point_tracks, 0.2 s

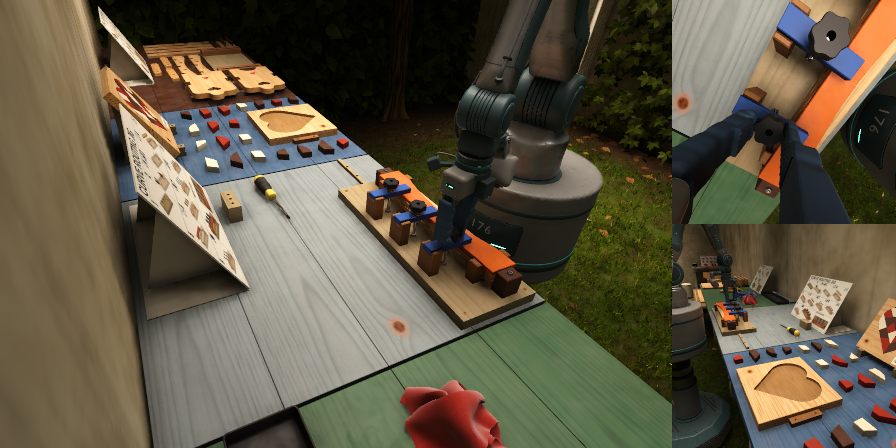R 243 13 850, -4 81 58, 75 -36 55, 35. Base. Camera 597, 3 -82 -58
0: (468.0, 177.5, 0.779)
1: (446.5, 234.3, 0.834)
2: (462.6, 224.3, 0.865)
base: (0.000, 0.000, 0.000)

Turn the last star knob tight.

0: (470.9, 179.2, 0.775)
1: (447.2, 232.3, 0.840)
2: (468.4, 230.8, 0.847)
